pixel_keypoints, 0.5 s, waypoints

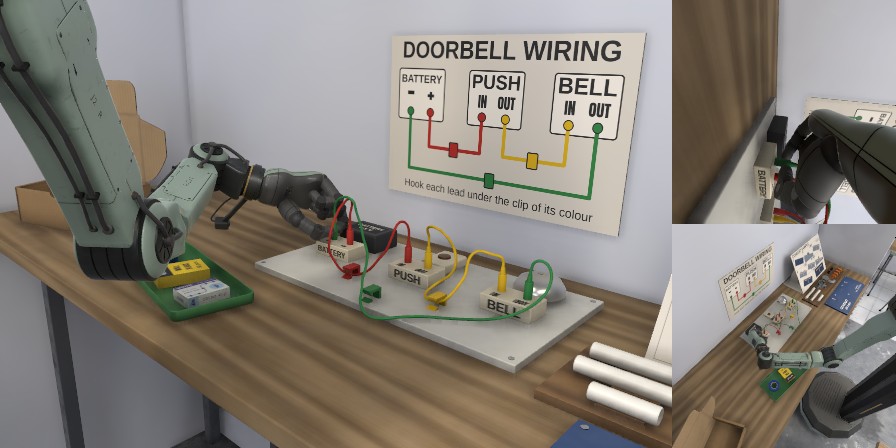R 6 16 1086, 71 64 -31, 63 -37 68, 1, tips 19 41 127, 25 69 130, 8 54 76, -14 51 67. Camera 377, 0 -96 -29

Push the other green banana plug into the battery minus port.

R457449500497516496508505503t502493501i498509500m500499511r500498510
